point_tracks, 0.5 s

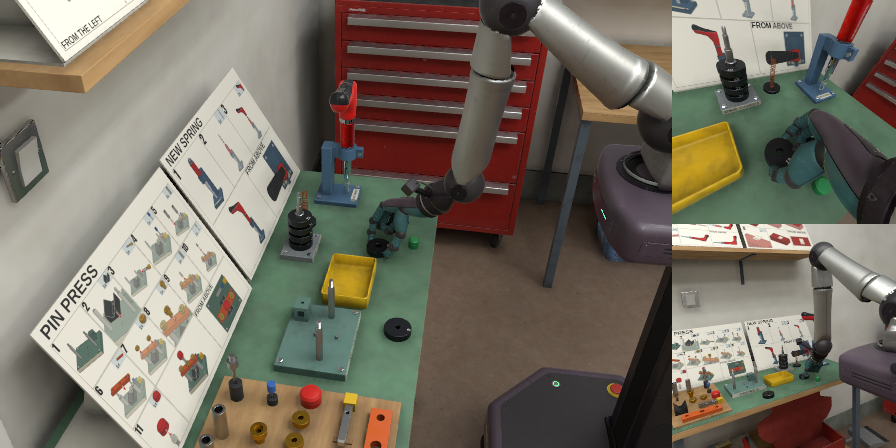R 92 42 1433, -39 86 33, -52 -50 69, 28, tips 15 16 124, 15 75 125, 6 43 71, -10 40 63, -21 39 56. Camera 895, 0 -81 -59
0: (403.1, 193.0, 1.393)
1: (385.3, 249.1, 1.416)
2: (372.4, 237.2, 1.449)
3: (0.015, 0.016, 0.124)
4: (0.015, 0.075, 0.125)
5: (0.006, 0.043, 0.071)
6: (-0.010, 0.040, 0.063)
7: (-0.021, 0.039, 0.056)

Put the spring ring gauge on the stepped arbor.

0: (381.7, 150.9, 1.337)
1: (361.3, 208.2, 1.366)
2: (352.5, 200.3, 1.388)
3: (0.016, 0.032, 0.121)
4: (0.017, 0.060, 0.122)
5: (0.006, 0.043, 0.065)
6: (-0.010, 0.041, 0.057)
7: (-0.021, 0.041, 0.052)
